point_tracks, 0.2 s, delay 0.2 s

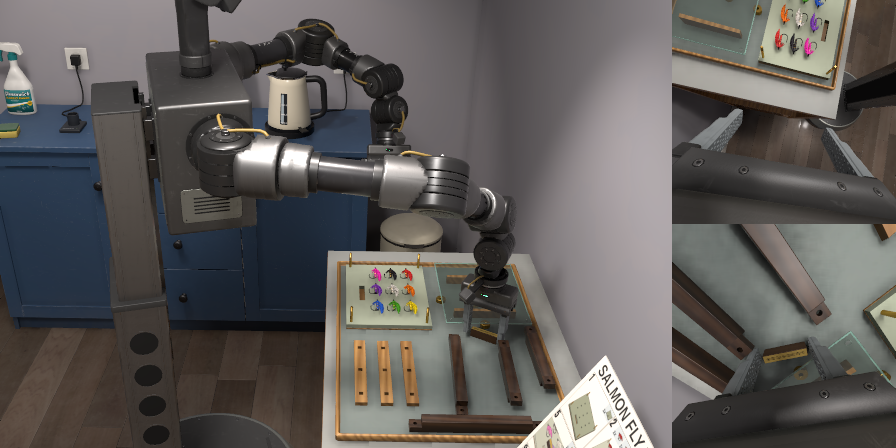R 320 232 1657, -1 88 48, -86 -25 44, 65. L 134 -83 1972, -1 100 4, -100 -1 0, 110. Base. Camera 1850, 1 -88 -48
0: (489.0, 283.7, 1.600)
1: (501.8, 336.6, 1.638)
2: (464.5, 324.1, 1.676)
10: (387.9, 144.2, 1.966)
11: (361.9, 190.6, 1.972)
12: (412.3, 191.3, 1.972)
base: (0.000, 0.000, 0.000)

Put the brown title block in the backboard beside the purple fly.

0: (488.7, 284.5, 1.600)
1: (492.9, 334.1, 1.648)
2: (473.1, 327.5, 1.668)
10: (388.0, 144.2, 1.966)
11: (362.0, 190.6, 1.971)
12: (412.4, 191.3, 1.972)
